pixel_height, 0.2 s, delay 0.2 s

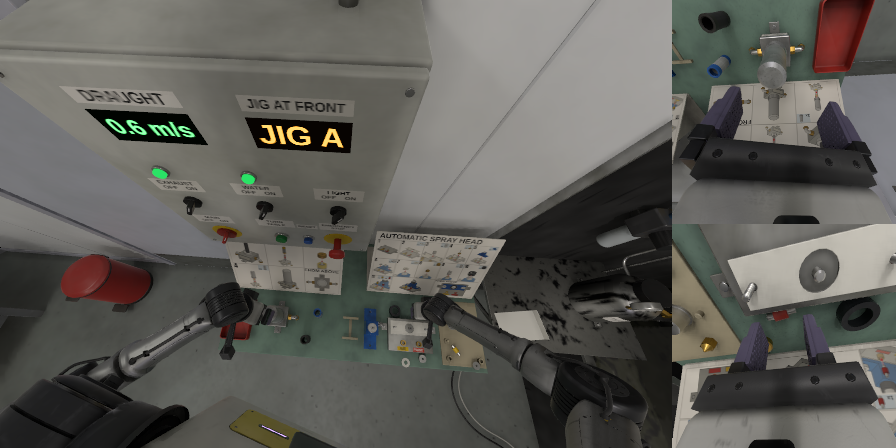R 318 905 65, -1 100 0, -100 -1 7, 45. L -239 694 56, 0 100 0, -95 0 32, 94. Base. Camera 940, 0 90 44, 100 0 0

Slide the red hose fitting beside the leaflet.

R419313029500500500500 L253310245
